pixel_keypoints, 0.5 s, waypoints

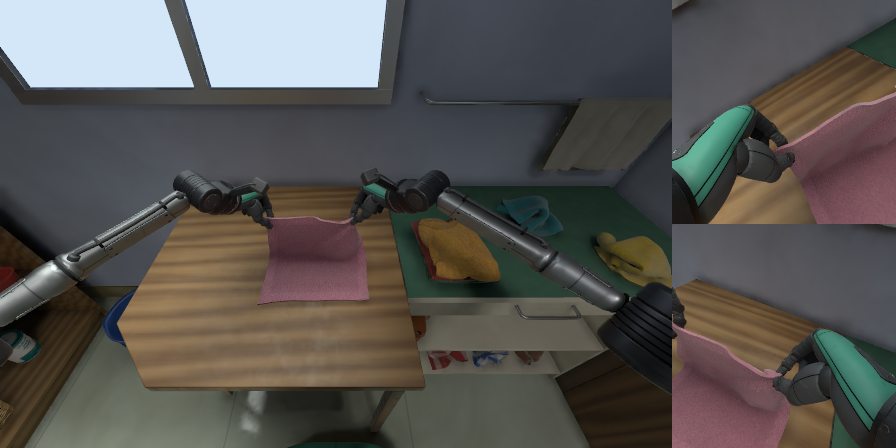R 45 -13 654, -47 64 61, -10 -72 68, 0, tips 16 40 123, 17 55 124, 7 45 63, -10 43 56, -22 42 51. L -165 -3 667, 26 68 69, -7 73 -68, 0, tips 16 -41 123, 17 -53 124, 7 -45 63, -10 -43 56, -22 -42 51. Base. Head 0 41. Camera 1374, 0 -71 -70

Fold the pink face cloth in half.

R546454460517508476517498474t503532483i506471483m500500500r500500500l500500500 L404458459429514475431505474t504469484i506530482r500500500l501501501 B500500500
